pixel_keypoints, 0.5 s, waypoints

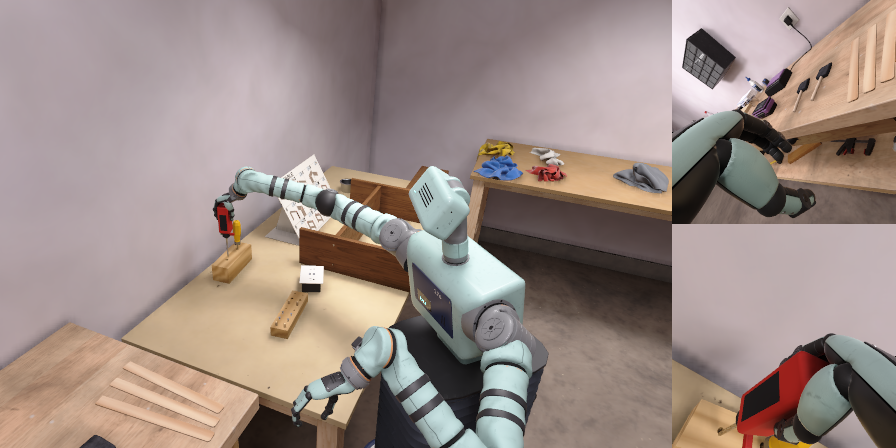R -410 -21 1715, -13 90 41, -84 -32 44, 33, tips -6 17 101, 19 60 105, 6 66 106. L -48 379 928, -28 89 36, 88 9 46, 43, tips 13 -12 104, 18 -67 105, 4 -67 106. Base. Camera 1787, 4 -88 -47

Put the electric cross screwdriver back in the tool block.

R387444503390493506382487502t507523495i499492498m499488497 L491714499491782501459787498t500501500i500499500 B501500500
